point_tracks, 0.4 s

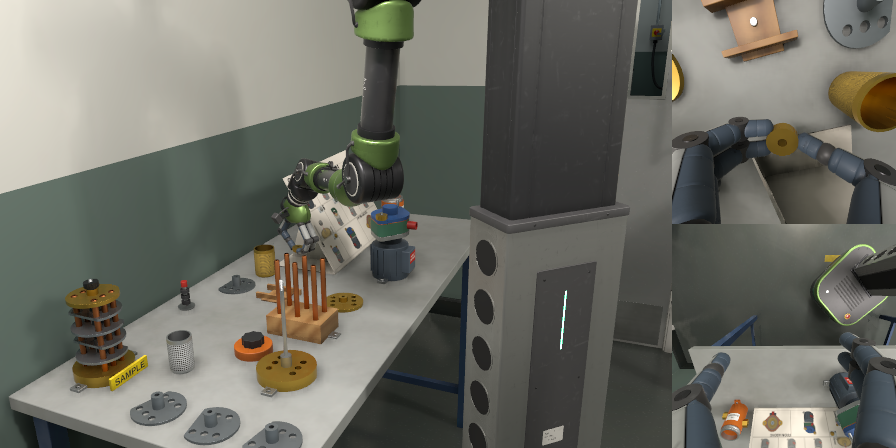R 485 -139 1683, 3 95 31, -34 30 -89, 120, tips 0 -69 145, 12 68 147, -12 68 146. L -104 75 1647, 3 95 31, -72 -19 67, 22, tips 0 20 128, 12 -19 130, -12 -18 130. Base. Camera 646, -3 -95 -30
0: (512.5, 129.6, 1.646)
1: (512.0, 167.4, 1.745)
2: (507.6, 178.7, 1.620)
3: (0.000, -0.069, 0.145)
4: (0.012, 0.068, 0.147)
5: (-0.012, 0.068, 0.146)
10: (294.6, 208.1, 1.610)
11: (291.7, 248.8, 1.661)
12: (302.1, 252.2, 1.633)
13: (0.000, 0.020, 0.128)
14: (0.012, -0.019, 0.130)
15: (-0.012, -0.018, 0.130)
base: (0.000, 0.000, 0.000)

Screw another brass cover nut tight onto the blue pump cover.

0: (512.5, 129.7, 1.646)
1: (511.9, 167.4, 1.746)
2: (507.5, 178.7, 1.621)
4: (0.012, 0.067, 0.147)
10: (316.7, 174.0, 1.574)
11: (314.7, 217.6, 1.617)
12: (323.3, 218.7, 1.604)
13: (0.000, 0.016, 0.127)
14: (0.012, -0.014, 0.128)
15: (-0.012, -0.015, 0.129)
